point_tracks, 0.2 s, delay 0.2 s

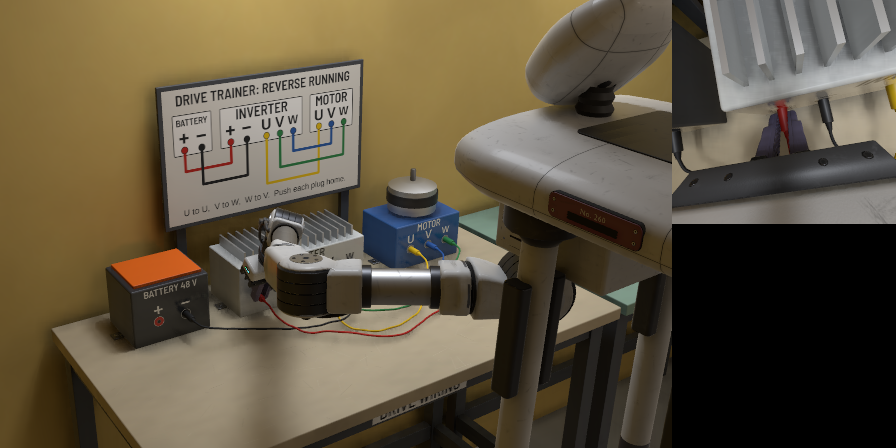R -164 150 1895, -28 64 71, 83 -21 52, 12. Base. Camera 942, 1 -92 -39
0: (271.9, 258.4, 1.809)
1: (252.4, 294.6, 1.887)
2: (265.4, 290.8, 1.903)
base: (0.000, 0.000, 0.000)

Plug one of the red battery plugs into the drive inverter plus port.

0: (271.8, 259.5, 1.809)
1: (247.6, 296.2, 1.882)
2: (269.0, 289.9, 1.910)
